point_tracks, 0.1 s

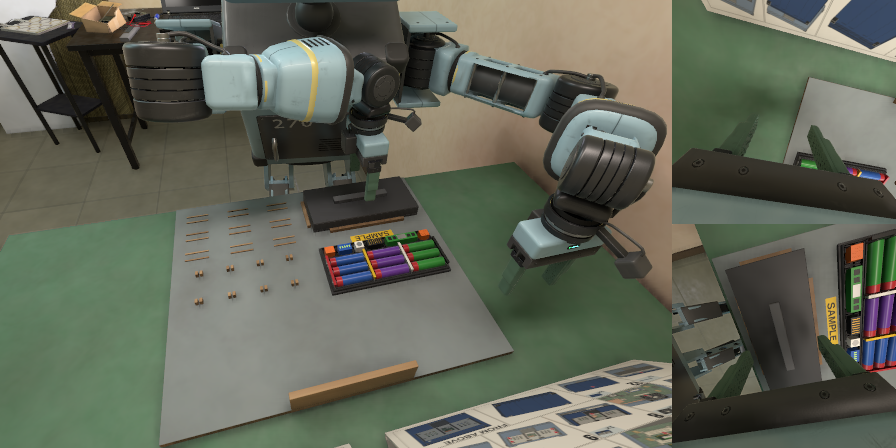R 54 -92 743, -3 71 71, 26 69 -68, 90. L 299 88 555, -2 71 71, -97 16 -19, 69. Base. Camera 546, 3 -71 -71
0: (366.2, 126.7, 0.658)
1: (353.2, 163.4, 0.780)
2: (369.9, 195.4, 0.705)
10: (564.8, 225.4, 0.470)
11: (502.7, 285.4, 0.546)
12: (552.5, 274.3, 0.564)
base: (0.000, 0.000, 0.000)

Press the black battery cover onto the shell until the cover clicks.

0: (367.6, 113.2, 0.639)
1: (354.0, 152.8, 0.761)
2: (371.3, 184.8, 0.686)
10: (564.9, 225.5, 0.470)
11: (502.8, 285.5, 0.546)
12: (552.5, 274.4, 0.564)
